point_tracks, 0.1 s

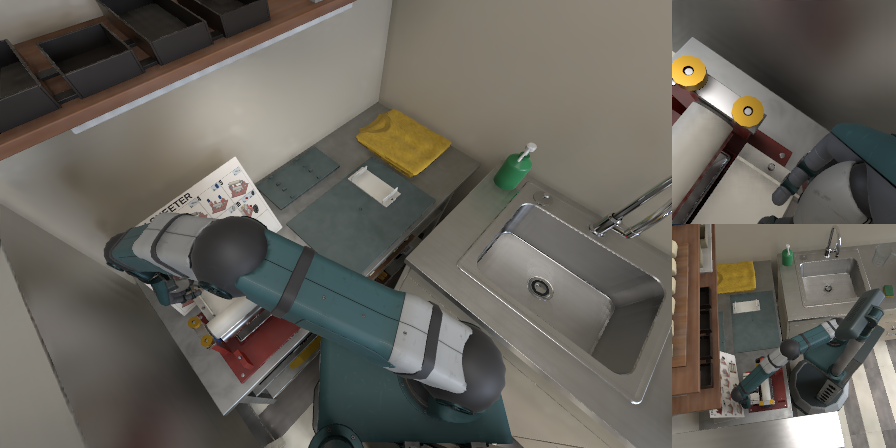R -360 173 771, 53 13 84, -62 73 28, 5, tips 15 32 124, 15 61 125, 6 43 74. Base. Camera 917, 0 -53 -85
0: (150.6, 291.6, 0.670)
1: (201.0, 285.2, 0.767)
2: (196.3, 291.6, 0.774)
3: (0.015, 0.032, 0.124)
4: (0.015, 0.061, 0.125)
5: (0.006, 0.043, 0.074)
base: (0.000, 0.000, 0.000)

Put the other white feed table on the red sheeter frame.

0: (163.4, 268.5, 0.706)
1: (212.1, 272.1, 0.792)
2: (206.9, 276.9, 0.802)
3: (0.016, 0.033, 0.124)
5: (0.006, 0.044, 0.073)
